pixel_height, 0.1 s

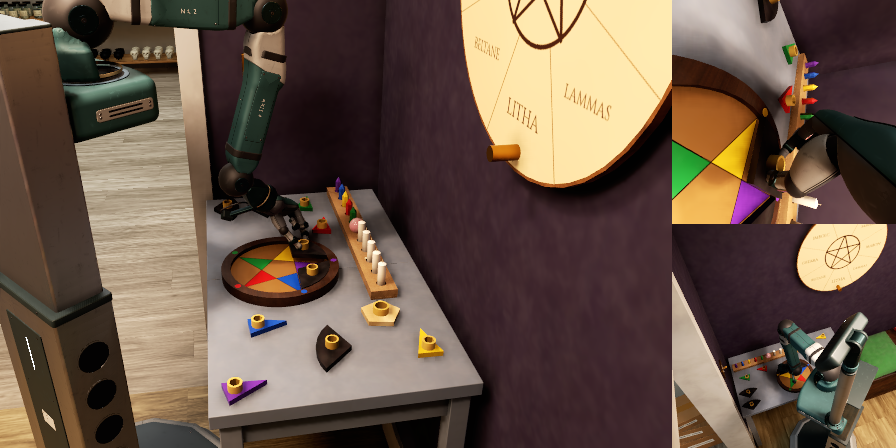R -75 728 1305, 49 83 -25, 41 3 91, 11, tips 16 29 124, 15 65 125, 7 45 63. Base. Camera 782, 0 46 89, 100 -1 0

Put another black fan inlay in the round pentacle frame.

R301243045500500500489t500507499i501494499m500500500 B500500500
